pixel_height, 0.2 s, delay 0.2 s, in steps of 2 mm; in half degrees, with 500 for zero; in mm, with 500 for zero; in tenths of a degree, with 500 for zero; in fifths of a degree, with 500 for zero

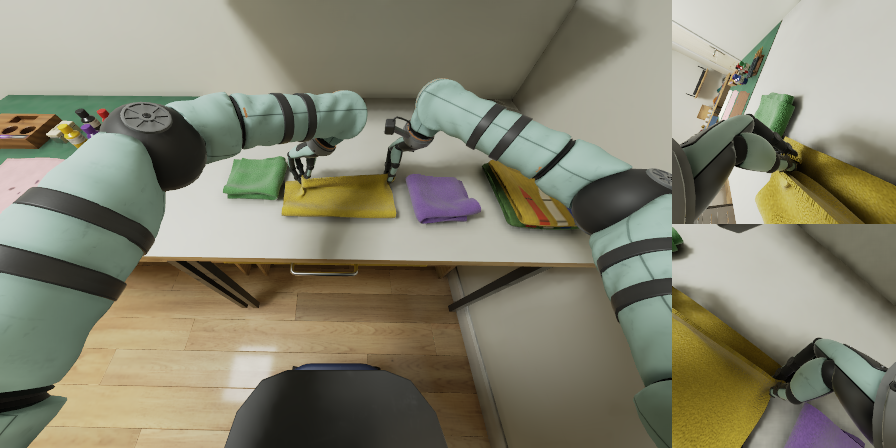R 133 418 407, -19 88 -43, -5 43 90, 0, tips 11 30 105, 18 39 105, 3 39 106. L -81 415 398, -5 98 -20, 93 -3 -36, 0, tips 9 -34 105, 18 -43 106, 8 -46 107. Base. Head 0 41. Camera 1225, 0 84 54, 100 0 0

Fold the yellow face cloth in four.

R389174410504500499501t505530486i497483491m501491494 L302177411501507499500t507468485i497520490m497512493 B500500500 E500500
